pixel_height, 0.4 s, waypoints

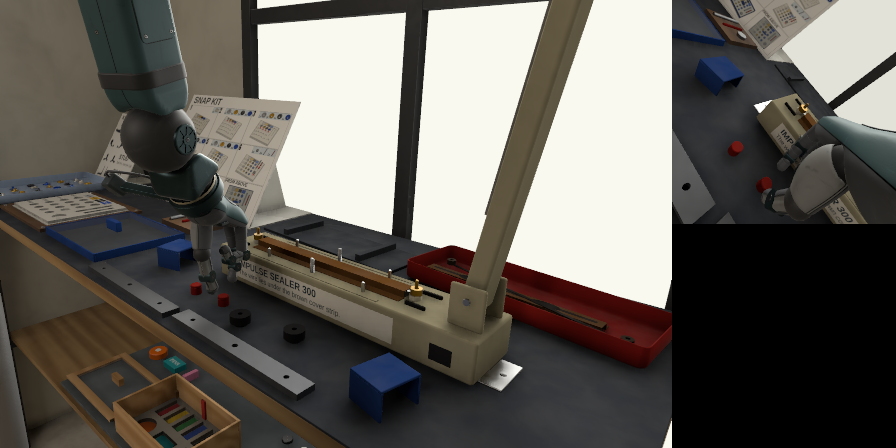R -151 269 625, 0 100 0, 43 0 90, 16, tips 15 25 124, 15 68 125, 6 43 74. Base. Camera 310, 1 28 96, 100 -3 0

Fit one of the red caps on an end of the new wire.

R222294016500500500499t500501500i500500500m500500499 B500500500
